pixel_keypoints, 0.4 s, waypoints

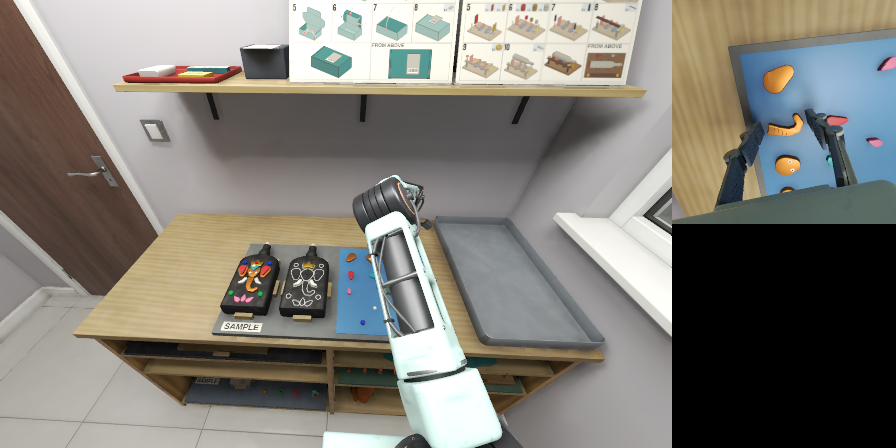R 224 123 939, -1 77 64, 12 63 -76, 74. Base. Camera 733, 0 -77 -64

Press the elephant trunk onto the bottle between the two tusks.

R563511498555535494562559503
